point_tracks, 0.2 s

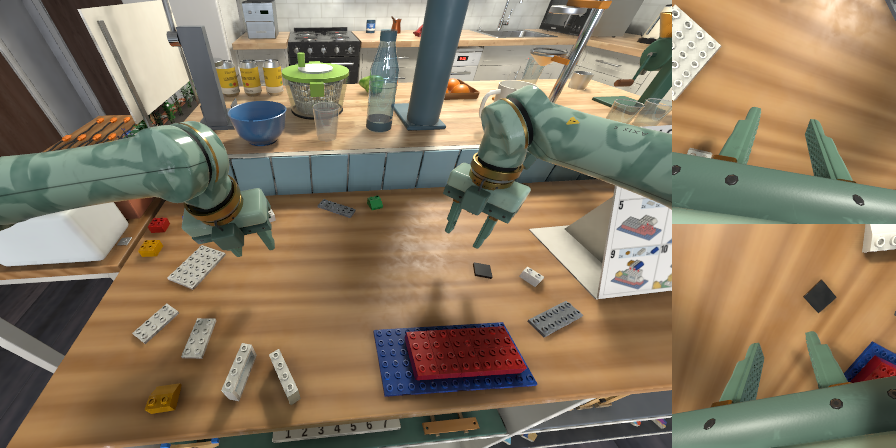R 243 17 501, -1 74 67, 70 48 -53, 45. L -146 38 469, 10 51 85, 98 -20 0, 48. Base. Head 10 42. Camera 436, 0 -74 -67
0: (488.8, 177.8, 0.421)
1: (447.7, 223.8, 0.518)
2: (480.8, 241.2, 0.484)
10: (220.5, 206.1, 0.367)
11: (271.5, 240.9, 0.469)
12: (233.5, 248.6, 0.469)
base: (0.000, 0.000, 0.000)
head: (0.175, 0.735)

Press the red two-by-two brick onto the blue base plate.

0: (488.7, 177.8, 0.421)
1: (447.7, 223.9, 0.518)
2: (480.8, 241.3, 0.484)
10: (198.4, 192.8, 0.388)
11: (246.8, 226.7, 0.496)
12: (210.7, 242.6, 0.480)
